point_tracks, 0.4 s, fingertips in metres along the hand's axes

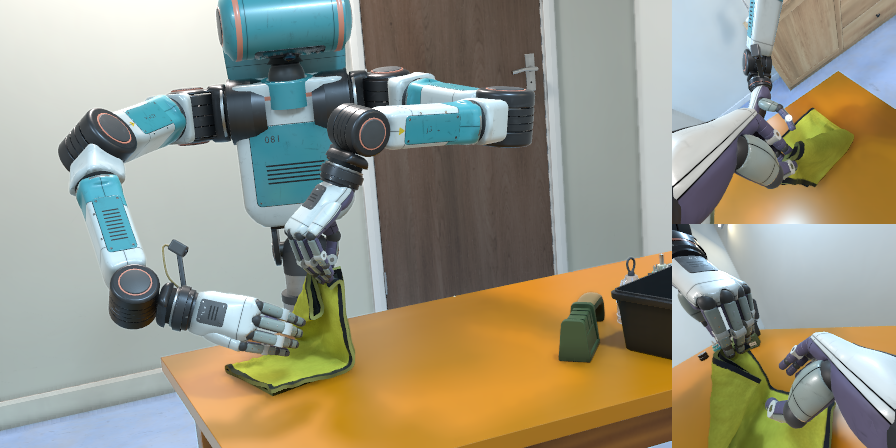R -78 146 1417, 71 28 64, 66 2 -75, 44, tips 15 18 122, 21 77 123, 4 77 123, -13 78 120, -27 79 107. L -22 71 1442, 23 92 32, 88 -33 34, 0, tips 16 -38 123, 22 -53 121, 5 -52 125, -13 -48 119, -27 -50 106. Camera 507, -10 -98 -20
0: (217.8, 303.3, 1.340)
1: (268.9, 320.0, 1.441)
2: (296.0, 324.1, 1.393)
3 thumb: (0.015, 0.018, 0.122)
4 index: (0.021, 0.077, 0.123)
5 middle: (0.004, 0.077, 0.123)
6 ring: (-0.013, 0.078, 0.120)
7 little: (-0.027, 0.079, 0.107)
10: (301.2, 196.2, 1.404)
11: (326.1, 268.0, 1.446)
12: (314.3, 272.7, 1.439)
13 thumb: (0.016, -0.038, 0.123)
14 index: (0.022, -0.053, 0.121)
15 middle: (0.005, -0.052, 0.125)
16 ring: (-0.013, -0.048, 0.119)
17 little: (-0.027, -0.050, 0.106)

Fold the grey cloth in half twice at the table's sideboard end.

0: (229.1, 300.6, 1.346)
1: (272.6, 322.8, 1.449)
2: (303.8, 318.7, 1.408)
6 ring: (-0.013, 0.079, 0.120)
13 thumb: (0.017, -0.059, 0.113)
14 index: (0.020, -0.043, 0.117)
15 middle: (0.005, -0.043, 0.120)
